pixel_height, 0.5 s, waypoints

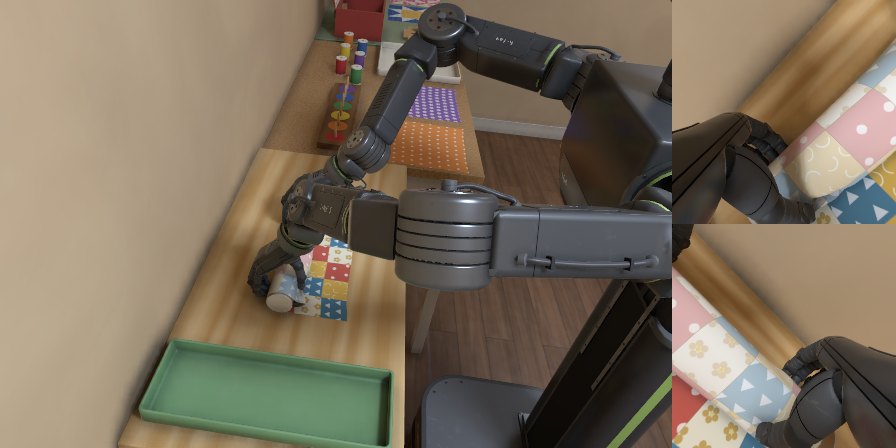R -23 629 788, -9 100 3, -99 -10 6, 44, tips 13 11 104, 17 68 105, 3 67 105, -11 66 102, -23 64 92. L -51 633 598, 22 98 -5, 96 -22 -17, 52, tips 13 -7 105, 18 -72 105, 3 -71 105, -11 -72 102, -23 -73 92. Base. Camera 661, 4 63 77, 100 -7 0

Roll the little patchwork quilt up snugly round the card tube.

R303216032502499522506t500496500i500503500m500503500r500505500l500509500 L282280030499501472477t501483498i500510499m500507499r500509500l500509500 B500500500
